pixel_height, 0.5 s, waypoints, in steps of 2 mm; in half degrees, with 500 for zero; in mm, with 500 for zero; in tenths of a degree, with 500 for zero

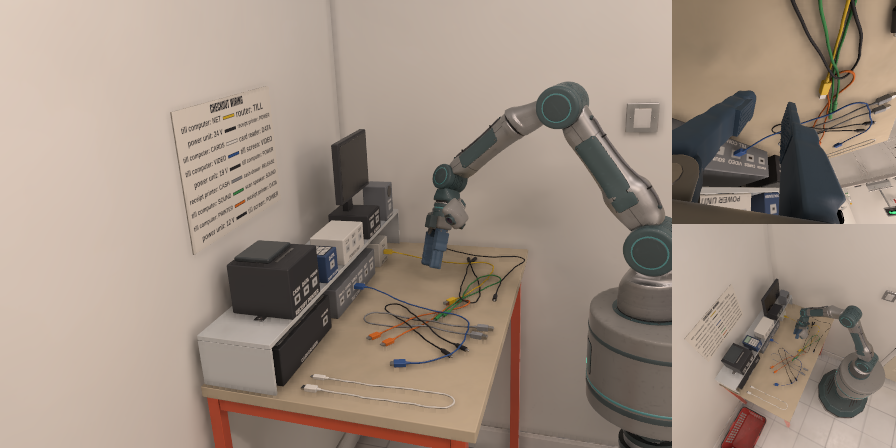R 226 691 1675, -26 90 -35, 32 -26 -91, 36. Base. Camera 1594, -2 31 95, 100 8 0

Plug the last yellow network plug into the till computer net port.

R452279444501469498500
